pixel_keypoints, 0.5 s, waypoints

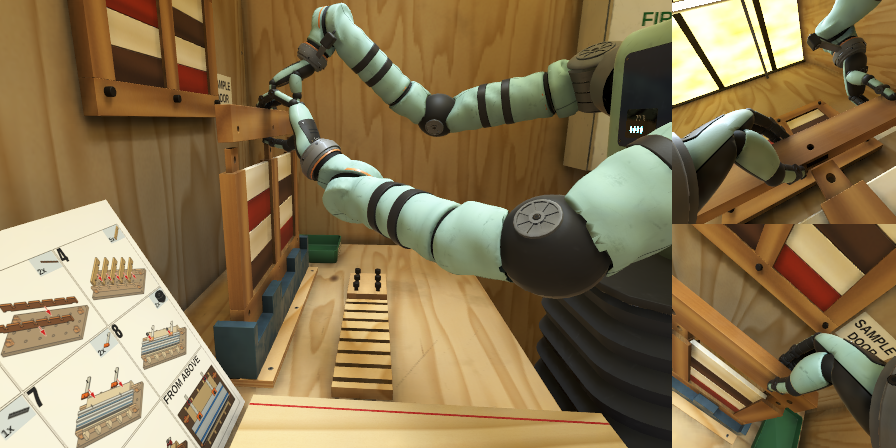R -101 -219 856, 1 100 9, -99 0 11, 15, tips 12 28 106, 19 55 107, 3 55 107. L -111 -165 686, -81 -13 57, 1 97 25, 39, tips 13 -13 104, 18 -64 105, 4 -65 106. Base. Camera 353, -1 -97 -24

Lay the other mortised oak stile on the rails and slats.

R449254501455344503445345501t500520494i499490497m501491497 L490356503432376500430335505t505465489i499522494m500512496 B500500500
